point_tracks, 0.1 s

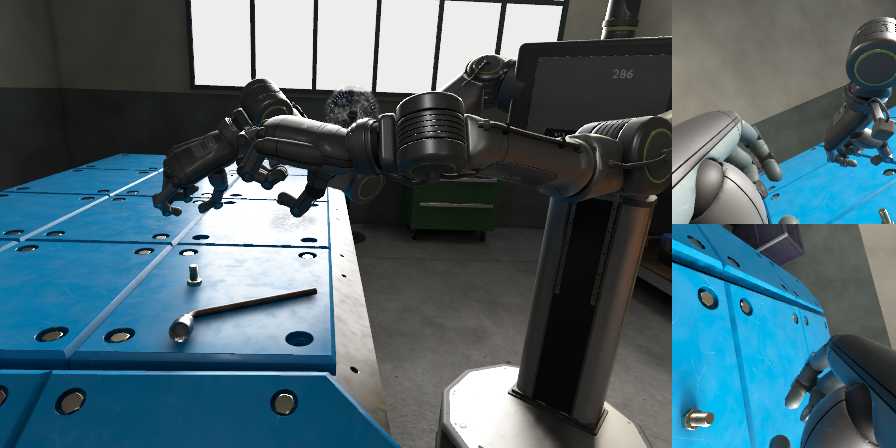R -273 -19 810, -33 70 63, -80 15 -58, 16, tips 20 32 128, 20 79 129, 7 52 89, -12 48 79, -25 46 71. L -100 -44 599, -56 60 58, 76 65 6, 21, tips 20 -28 128, 20 -83 129, 7 -52 89, -12 -48 79, -25 -46 71. Camera 398, 4 -96 -29
0: (196.2, 161.7, 0.734)
1: (197.5, 211.5, 0.820)
2: (178.0, 214.1, 0.799)
3: (0.020, 0.032, 0.128)
4: (0.020, 0.079, 0.129)
5: (0.007, 0.052, 0.089)
6: (-0.012, 0.048, 0.079)
7: (-0.025, 0.046, 0.071)
10: (307.8, 127.5, 0.530)
11: (273.8, 200.6, 0.601)
12: (250.7, 181.0, 0.598)
13: (0.020, -0.028, 0.128)
14: (0.020, -0.083, 0.129)
15: (0.007, -0.052, 0.089)
16: (-0.012, -0.048, 0.079)
17: (-0.025, -0.046, 0.071)

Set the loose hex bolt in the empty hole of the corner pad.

0: (197.3, 177.6, 0.742)
1: (198.5, 225.4, 0.828)
2: (179.1, 228.3, 0.807)
3: (0.020, 0.031, 0.128)
4: (0.020, 0.080, 0.129)
10: (307.2, 150.1, 0.538)
11: (273.9, 219.6, 0.609)
12: (251.0, 200.4, 0.606)
17: (-0.025, -0.047, 0.071)
